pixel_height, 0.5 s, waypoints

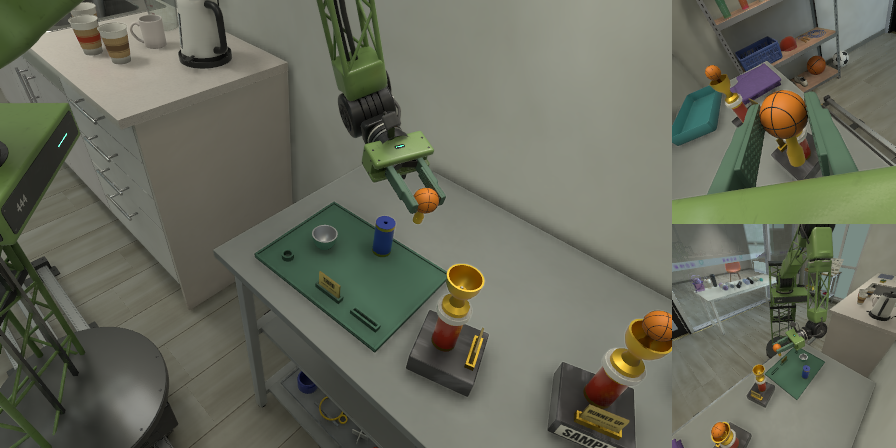R 167 460 555, 38 21 -90, -92 6 -38, 39. Base. Camera 766, 3 67 74, 100 -4 0

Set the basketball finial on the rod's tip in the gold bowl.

R479246303473489495492 B500500500
